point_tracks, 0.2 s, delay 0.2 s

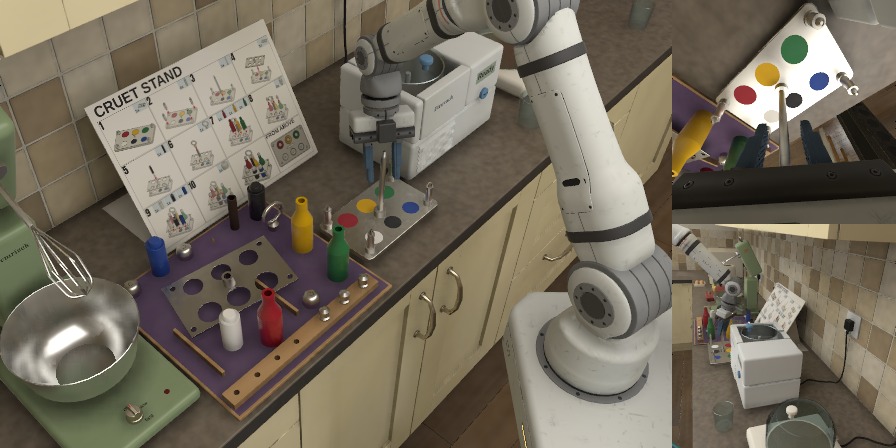R 87 -94 1360, 6 88 47, 98 -13 14, 38. Base. Camera 1011, 1 -71 -70
0: (380.2, 110.6, 1.304)
1: (366.6, 174.2, 1.356)
2: (397.2, 170.3, 1.364)
base: (0.000, 0.000, 0.000)

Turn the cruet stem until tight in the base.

0: (360.3, 121.7, 1.357)
1: (367.1, 187.9, 1.370)
2: (392.8, 177.1, 1.391)
